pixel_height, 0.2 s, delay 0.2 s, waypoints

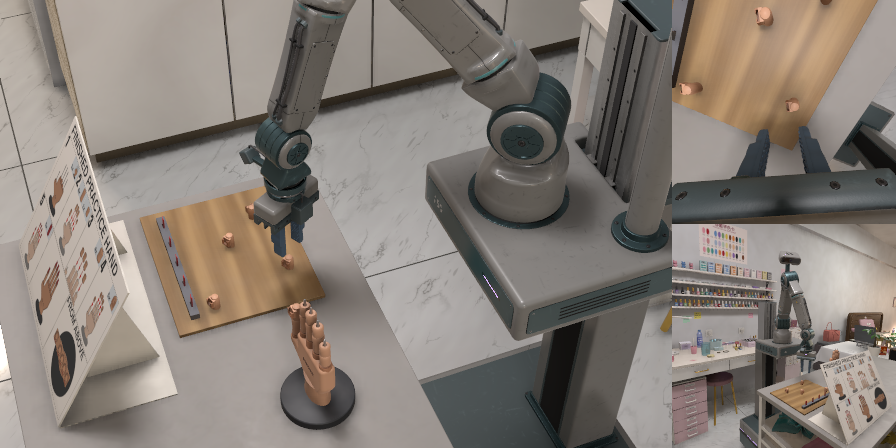R -99 1372 1318, -1 100 -1, 64 1 77, 33. Base. Camera 1470, -1 71 70, 100 1 0

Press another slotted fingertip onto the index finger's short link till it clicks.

R287241073500494500500 B500500500
